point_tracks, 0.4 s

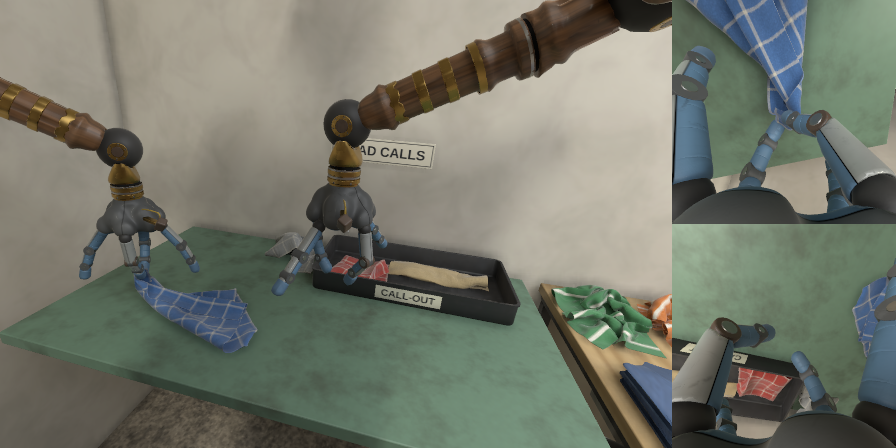R 3 93 671, -6 93 36, -72 -29 63, 39, tips 0 -30 179, 146 0 158, 0 29 179, -146 0 157. L -456 108 785, -6 93 37, 23 37 -90, 0, tips 0 9 179, 116 0 177, 1 -11 179, -116 0 177. Base. Camera 485, 6 -93 -36
0: (340.5, 213.2, 0.628)
1: (347.7, 275.1, 0.652)
2: (326.4, 263.9, 0.690)
3: (0.000, -0.030, 0.179)
4: (0.146, 0.000, 0.158)
5: (0.000, 0.029, 0.179)
6: (-0.146, 0.000, 0.157)
10: (132.2, 221.5, 0.740)
11: (139.4, 271.2, 0.776)
12: (142.0, 266.9, 0.794)
13: (0.000, 0.009, 0.179)
14: (0.116, 0.000, 0.177)
15: (0.001, -0.011, 0.179)
16: (-0.116, 0.000, 0.177)
base: (0.000, 0.000, 0.000)

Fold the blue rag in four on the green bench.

0: (304.6, 220.7, 0.621)
1: (309.8, 284.1, 0.641)
2: (296.5, 270.0, 0.688)
10: (132.3, 221.5, 0.740)
11: (139.5, 271.1, 0.776)
12: (142.0, 266.9, 0.794)
13: (0.000, -0.003, 0.172)
15: (0.000, 0.006, 0.169)
16: (-0.115, 0.000, 0.177)
